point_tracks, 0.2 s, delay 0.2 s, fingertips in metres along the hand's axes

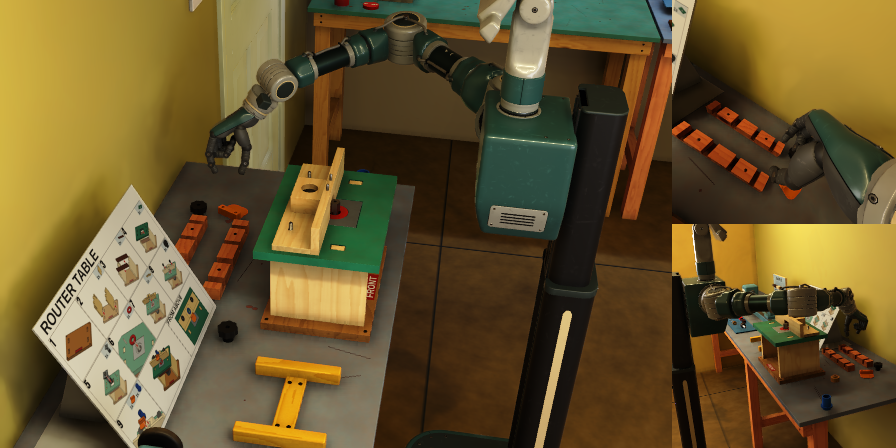R -238 -123 1998, -4 94 33, -100 -4 1, 27, tips 15 17 124, 15 75 125, 6 44 74, -10 40 66, -22 39 59. Base. Camera 1172, 3 -84 -55
0: (226.7, 113.3, 1.959)
1: (237.5, 167.5, 1.998)
2: (216.0, 166.6, 1.999)
3 thumb: (0.015, 0.017, 0.124)
4 index: (0.015, 0.075, 0.125)
5 middle: (0.006, 0.044, 0.074)
6 ring: (-0.010, 0.040, 0.066)
7 little: (-0.022, 0.039, 0.059)
base: (0.000, 0.000, 0.000)

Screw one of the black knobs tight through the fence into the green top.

0: (202.0, 131.4, 2.052)
1: (212.6, 182.9, 2.091)
2: (192.0, 181.9, 2.091)
3 thumb: (0.016, 0.017, 0.124)
4 index: (0.015, 0.076, 0.125)
5 middle: (0.006, 0.044, 0.075)
